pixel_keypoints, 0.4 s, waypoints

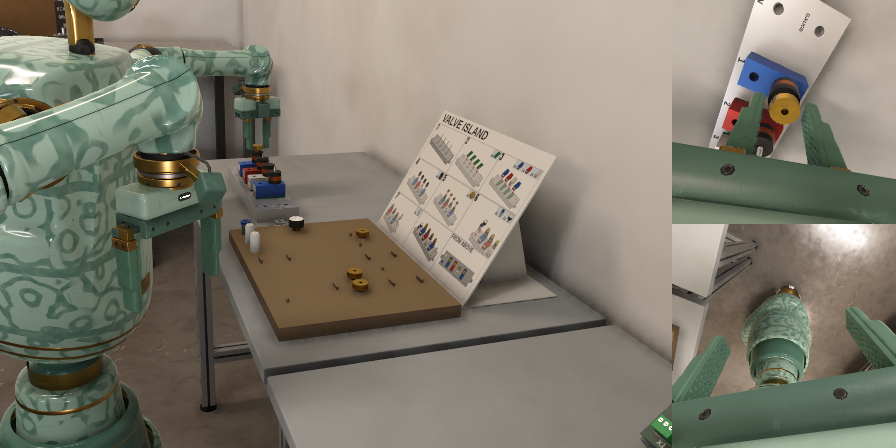R -186 65 798, -3 94 34, -55 27 -79, 110. L -206 -210 1825, -3 94 34, 86 -15 48, 36. Base. Camera 520, 3 -94 -34

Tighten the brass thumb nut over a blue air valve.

R332435500 L421311500424379496418381504 B500500500
